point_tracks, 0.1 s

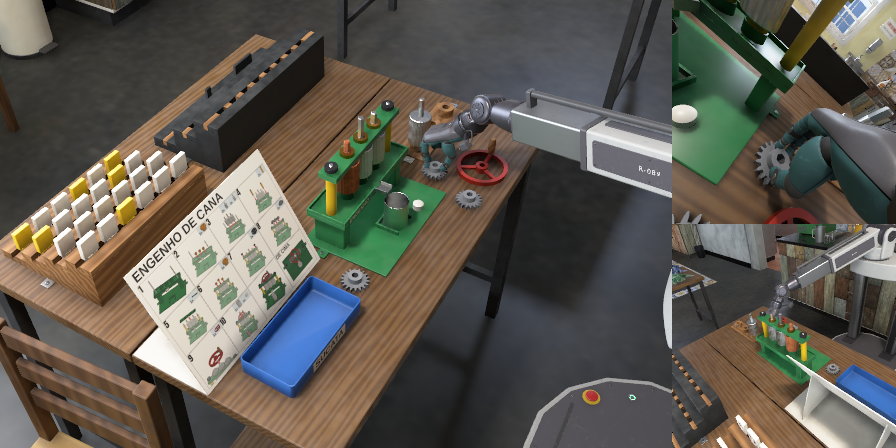R 250 -151 1977, 1 71 70, -86 -35 37, 22, tips 15 28 122, 24 65 123, 6 65 123, -8 29 64, -17 31 56. Base. Camera 1324, 0 -71 -70
0: (438.4, 124.9, 1.893)
1: (442.0, 165.8, 1.970)
2: (426.8, 160.3, 1.985)
3: (0.015, 0.028, 0.122)
4: (0.024, 0.065, 0.123)
5: (0.006, 0.065, 0.123)
6: (-0.008, 0.029, 0.064)
7: (-0.017, 0.031, 0.056)
base: (0.000, 0.000, 0.000)

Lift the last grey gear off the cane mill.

0: (438.1, 128.3, 1.900)
1: (439.1, 167.9, 1.979)
2: (429.2, 164.3, 1.989)
3: (0.017, 0.053, 0.112)
4: (0.021, 0.052, 0.119)
5: (0.006, 0.053, 0.117)
6: (-0.008, 0.029, 0.063)
7: (-0.016, 0.030, 0.057)
